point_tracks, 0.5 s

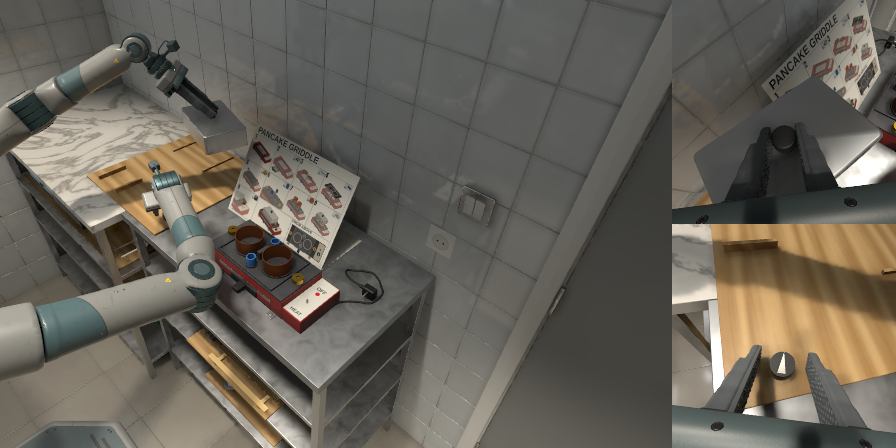R -534 -47 1462, -34 21 92, 88 -27 39, 55. L -374 -341 1397, 67 55 49, 3 65 -76, 29. Base. Camera 981, 5 -76 -65
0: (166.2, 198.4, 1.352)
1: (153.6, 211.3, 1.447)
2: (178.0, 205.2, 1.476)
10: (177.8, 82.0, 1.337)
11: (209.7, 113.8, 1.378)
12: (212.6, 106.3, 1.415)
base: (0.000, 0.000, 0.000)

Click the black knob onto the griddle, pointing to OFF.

0: (166.6, 201.6, 1.361)
1: (154.2, 213.9, 1.457)
2: (178.4, 207.8, 1.486)
10: (177.6, 81.7, 1.336)
11: (210.5, 111.2, 1.387)
12: (211.6, 108.1, 1.402)
